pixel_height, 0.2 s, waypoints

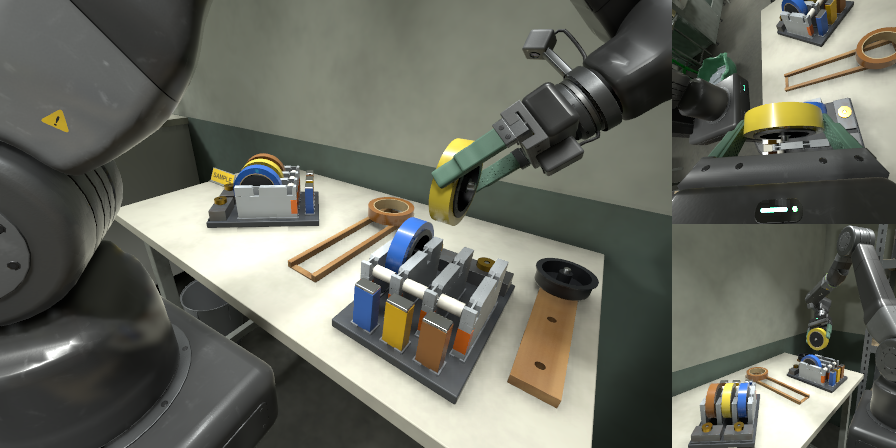R 153 131 364, -70 68 21, 59 39 71, 102. Base. Camera 331, 0 46 89, 100 -1 0

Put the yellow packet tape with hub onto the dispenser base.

R451216152500500500490 B500500500
